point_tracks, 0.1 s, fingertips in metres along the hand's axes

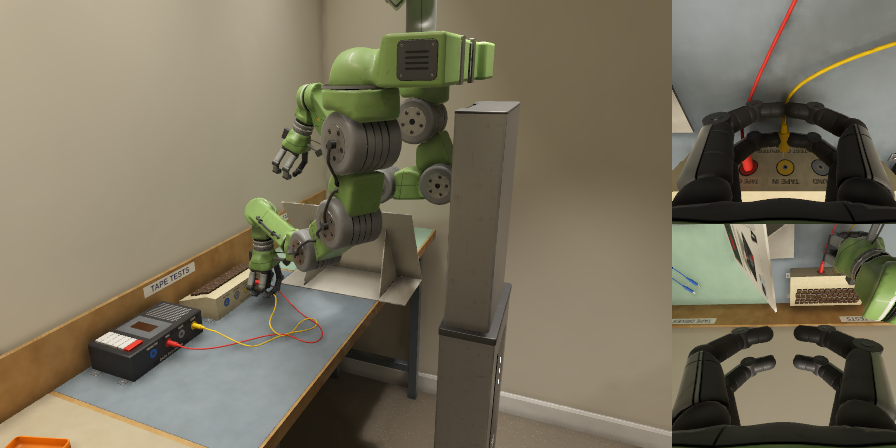R -152 -148 1463, -35 81 48, -43 31 -85, 20, tips 18 -18 131, 18 18 131, -18 18 131, -18 -17 131. L -205 210 1423, 1 95 31, -43 28 -86, 0, tips 19 6 129, 18 -6 130, -18 -10 128, -18 11 128. Base. Camera 660, -2 -95 -31
0: (297.6, 139.3, 1.406)
1: (288.4, 172.9, 1.480)
2: (281.7, 175.9, 1.446)
3 thumb: (0.018, -0.018, 0.131)
4 index: (0.018, 0.018, 0.131)
5 middle: (-0.018, 0.018, 0.131)
6 ring: (-0.018, -0.017, 0.131)
10: (263.3, 256.4, 1.386)
11: (263.8, 295.6, 1.414)
12: (267.6, 292.8, 1.431)
13 thumb: (0.019, 0.006, 0.129)
14 index: (0.018, -0.006, 0.130)
15 middle: (-0.018, -0.010, 0.128)
16 ring: (-0.018, 0.011, 0.128)
base: (0.000, 0.000, 0.000)

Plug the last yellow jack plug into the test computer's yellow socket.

0: (297.6, 139.3, 1.406)
1: (288.5, 172.9, 1.480)
2: (281.8, 175.9, 1.446)
4 index: (0.018, 0.017, 0.131)
5 middle: (-0.018, 0.017, 0.130)
10: (262.7, 256.2, 1.387)
11: (263.2, 295.3, 1.415)
12: (267.0, 292.6, 1.432)
13 thumb: (0.019, -0.012, 0.115)
14 index: (0.018, 0.022, 0.106)
15 middle: (-0.018, 0.017, 0.108)
16 ring: (-0.018, -0.015, 0.109)
